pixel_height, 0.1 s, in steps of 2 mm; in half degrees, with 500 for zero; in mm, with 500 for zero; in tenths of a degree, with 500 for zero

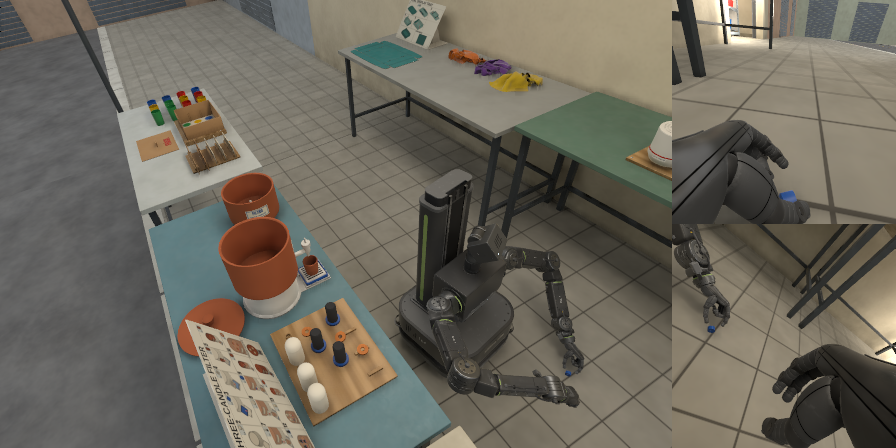R 666 1541 658, 0 100 0, 98 0 21, 24, tips 13 21 105, 20 57 105, 5 58 105, -9 34 55, -19 34 49. L 880 1808 911, -40 71 -58, -82 0 57, 24, tips 13 -14 104, 13 -64 105, 5 -36 63, -8 -34 56, -17 -33 50. Base. Camera 1858, -7 66 75, 99 11 0

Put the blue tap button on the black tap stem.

R561400158500500500499t500500500i500501500m500500500r500500500l500500500 L569369021500500500499t500501500i500500500m499500500r500500500l500500499
